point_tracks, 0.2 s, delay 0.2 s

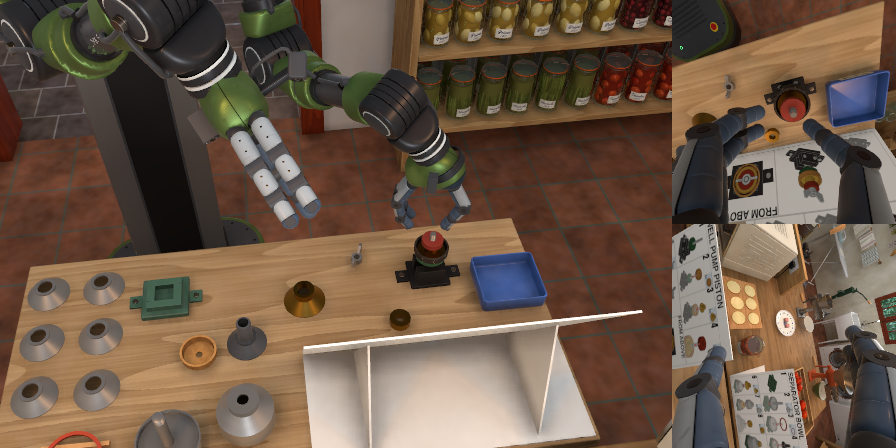R -34 -18 667, 55 83 1, -1 3 -100, 126, tips 0 -75 146, 12 74 147, -12 74 147. L 150 -8 1111, 0 66 75, 98 16 -15, 42, tips 0 30 146, 12 -29 147, -12 -29 147. Camera 968, -1 -67 -74
0: (232.0, 102.0, 0.665)
1: (304.5, 204.6, 0.740)
2: (295.1, 204.3, 0.594)
3: (0.000, -0.075, 0.146)
4: (0.012, 0.074, 0.147)
5: (-0.012, 0.074, 0.147)
10: (434.7, 164.6, 1.022)
11: (445.7, 221.2, 1.107)
12: (408.1, 215.1, 1.116)
13: (0.000, 0.030, 0.146)
14: (0.012, -0.029, 0.147)
15: (-0.012, -0.029, 0.147)

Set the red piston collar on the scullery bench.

0: (231.0, 101.5, 0.666)
1: (303.7, 204.1, 0.740)
2: (294.0, 203.7, 0.594)
10: (440.6, 183.1, 1.047)
11: (448.8, 236.7, 1.133)
12: (417.2, 231.6, 1.141)
13: (0.000, 0.025, 0.146)
14: (0.012, -0.024, 0.147)
15: (-0.012, -0.024, 0.147)
